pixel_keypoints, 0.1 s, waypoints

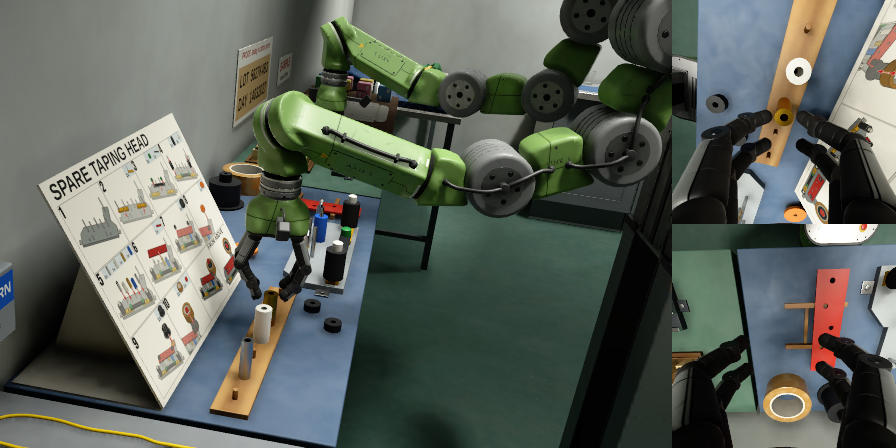R -24 -178 1580, -12 93 35, -12 34 -93, 77, tips 18 -46 147, 18 47 147, -18 46 147, -18 -46 147. L -100 94 1025, -13 93 35, -98 -7 -18, 26, tips 19 21 147, 18 -21 147, -18 -22 146, -18 23 146. Base. Camera 525, 13 -93 -35

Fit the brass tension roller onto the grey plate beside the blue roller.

R495310500492379498486393502t500500500i500500500m500500500r500500500 L440487502424595504443597501t500492500i500509500m500506500r500494500 B500500500
